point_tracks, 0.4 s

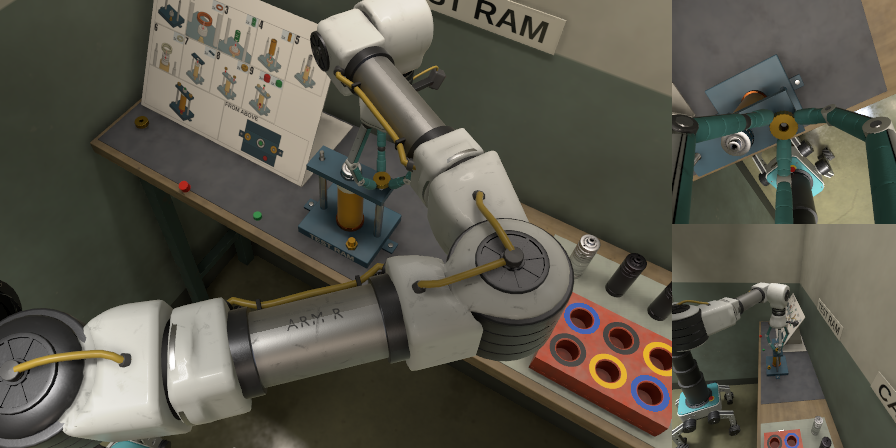R 74 -73 968, 1 57 82, 3 82 -57, 22, tips 0 -18 199, 15 9 199, -15 9 199. Base. Camera 938, 0 -57 -82
0: (385.4, 124.5, 0.869)
1: (380.2, 167.1, 0.980)
2: (382.1, 187.8, 0.956)
3: (0.000, -0.018, 0.199)
4: (0.015, 0.009, 0.199)
5: (-0.015, 0.009, 0.199)
base: (0.000, 0.000, 0.000)

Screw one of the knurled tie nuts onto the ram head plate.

0: (384.7, 130.5, 0.879)
1: (380.0, 175.6, 0.985)
2: (381.1, 188.9, 0.970)
3: (0.000, -0.009, 0.196)
4: (0.002, 0.002, 0.195)
5: (-0.002, 0.001, 0.195)
